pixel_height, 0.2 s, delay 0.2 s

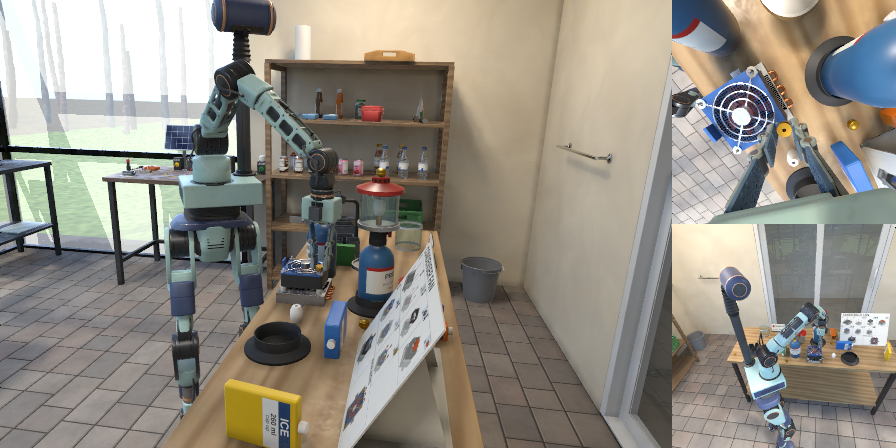R -32 444 1235, -1 100 -1, 92 0 -39, 25. Base. Camera 573, 1 26 97, 100 -3 0

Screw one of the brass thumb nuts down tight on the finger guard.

R319263122500500500494 B500500500
